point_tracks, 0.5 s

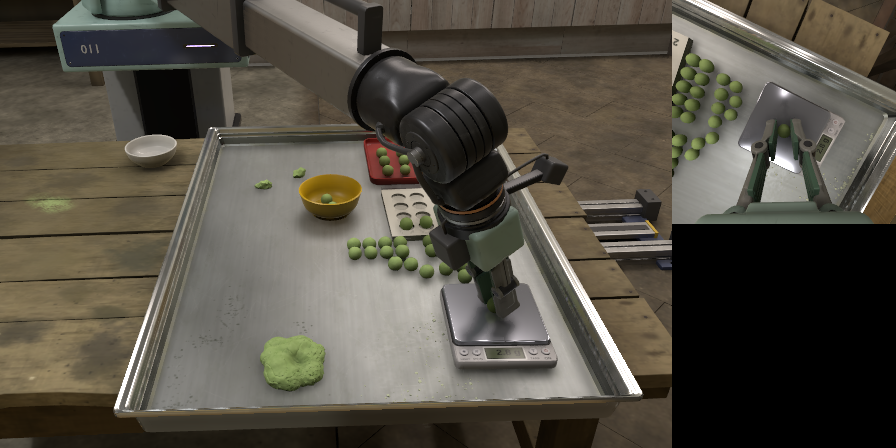R 176 77 718, 32 70 64, 48 46 -75, 17. Camera 494, -2 -85 -53
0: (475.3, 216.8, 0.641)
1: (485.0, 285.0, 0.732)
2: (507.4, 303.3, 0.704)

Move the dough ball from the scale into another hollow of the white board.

0: (473.8, 204.3, 0.638)
1: (484.5, 274.8, 0.728)
2: (505.7, 291.8, 0.702)
